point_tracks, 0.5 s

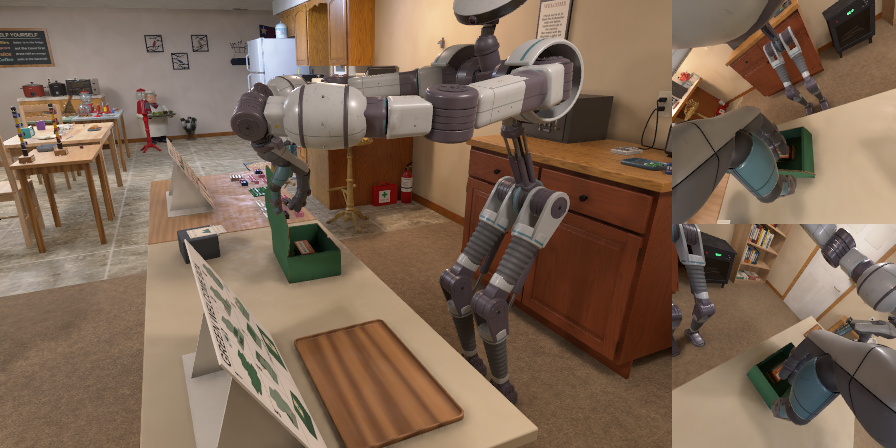R -176 -179 1461, -4 95 32, 67 26 -70, 36, tips 21 30 154, 29 86 154, 6 87 155. L -124 -46 1126, -14 93 35, -69 16 -70, 36, tips 22 -29 153, 29 -86 154, 6 -86 154. Base. Camera 586, -2 -94 -35
0: (282.2, 132.6, 1.423)
1: (277.4, 167.7, 1.480)
2: (287.2, 170.6, 1.441)
3: (0.021, 0.030, 0.154)
4: (0.029, 0.086, 0.154)
5: (0.006, 0.087, 0.155)
10: (291.5, 159.2, 1.085)
11: (278.0, 206.4, 1.107)
12: (294.9, 203.6, 1.146)
13: (0.022, -0.029, 0.153)
14: (0.029, -0.086, 0.154)
15: (0.006, -0.086, 0.154)
base: (0.000, 0.000, 0.000)

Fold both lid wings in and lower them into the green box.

0: (273.8, 133.9, 1.403)
1: (265.6, 169.8, 1.449)
2: (279.8, 172.2, 1.425)
3: (0.022, 0.029, 0.153)
5: (0.006, 0.086, 0.154)
10: (291.5, 159.5, 1.084)
11: (278.1, 206.7, 1.106)
12: (294.9, 203.8, 1.145)
13: (0.022, -0.030, 0.153)
